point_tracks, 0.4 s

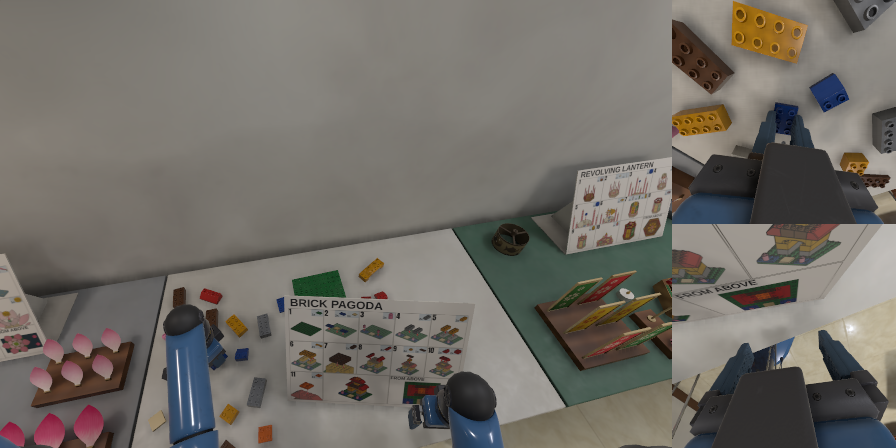R 221 438 649, 0 68 73, 100 2 -2, 94. L -328 365 800, 0 68 73, 79 45 -42, 24. Base. Camera 852, 0 -68 -73
0: (450.4, 409.0, 0.561)
1: (408.9, 419.8, 0.650)
2: (460.8, 421.6, 0.648)
10: (199.6, 339.6, 0.712)
11: (219.7, 361.9, 0.790)
12: (209.7, 351.5, 0.809)
base: (0.000, 0.000, 0.000)

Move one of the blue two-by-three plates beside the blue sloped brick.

0: (450.3, 408.9, 0.561)
1: (408.8, 419.7, 0.650)
2: (460.6, 421.5, 0.648)
10: (199.8, 339.7, 0.713)
11: (223.3, 365.7, 0.785)
12: (206.5, 348.2, 0.816)
